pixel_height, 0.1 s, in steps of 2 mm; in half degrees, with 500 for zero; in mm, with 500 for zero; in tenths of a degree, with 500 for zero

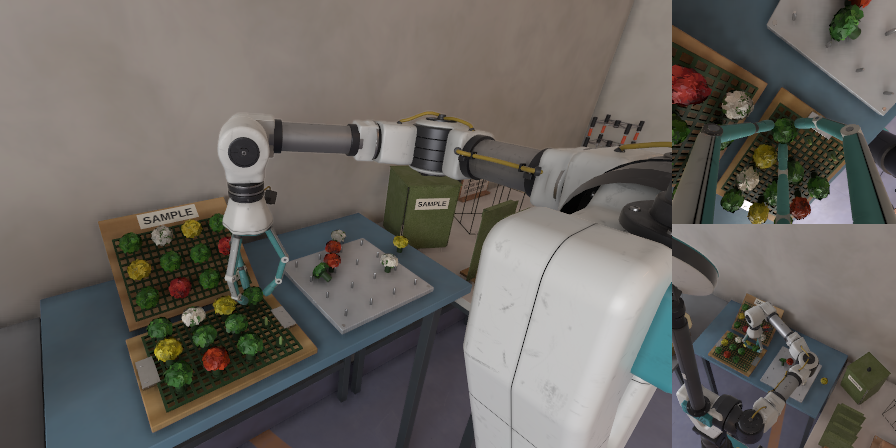R -137 470 588, 0 100 0, 64 0 -77, 36, tips 0 -24 198, 23 12 199, -22 10 199. Base. Camera 1345, 3 47 88, 100 -6 0

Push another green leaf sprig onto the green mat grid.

R252290439500500500502t500499500i501501500m499501499 B500500500
